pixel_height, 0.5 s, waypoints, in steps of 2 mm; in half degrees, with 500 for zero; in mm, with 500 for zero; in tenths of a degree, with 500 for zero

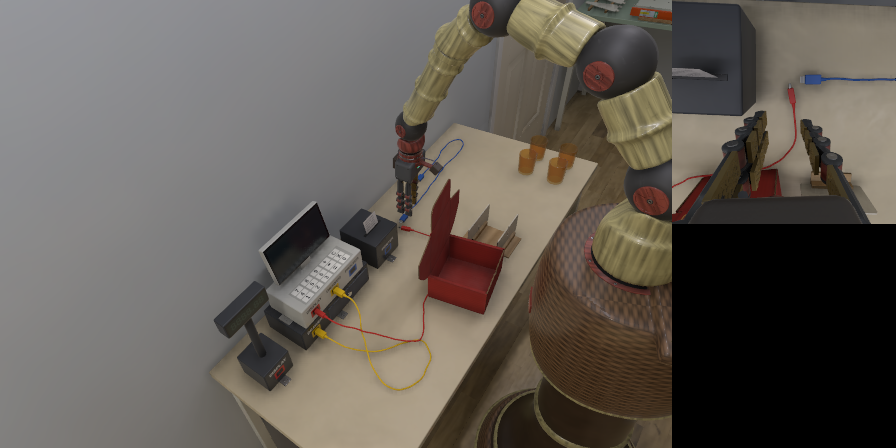R 90 995 1087, -4 100 2, 55 0 83, 40. Base. Camera 1954, -9 69 72, 99 13 0

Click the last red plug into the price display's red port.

R409212449501499500500
